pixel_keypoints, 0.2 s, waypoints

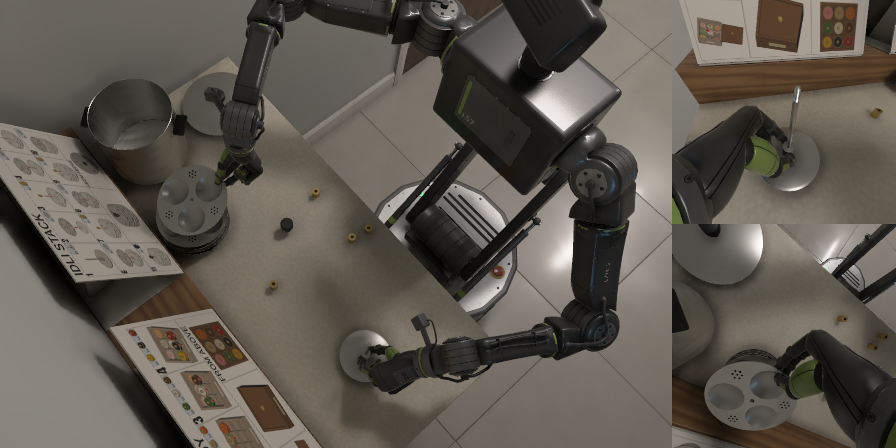R -250 -98 1348, -59 64 49, 55 -13 83, 0, tips 16 38 123, 23 50 125, 6 49 125, -10 43 56, -22 42 51. L 67 281 1299, -44 -13 89, 73 -63 27, 7, tips 15 -31 124, 15 -61 126, 7 -45 62, -10 -43 56, -22 -42 51. Base. Camera 1349, 2 -37 -93

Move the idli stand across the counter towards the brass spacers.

R415376500383433498391432502t501525488i497488495m499486491r500500500l501499501 L545697510523662510515670512t502488497i502513496m500500500r500500500l501501501 B500500500
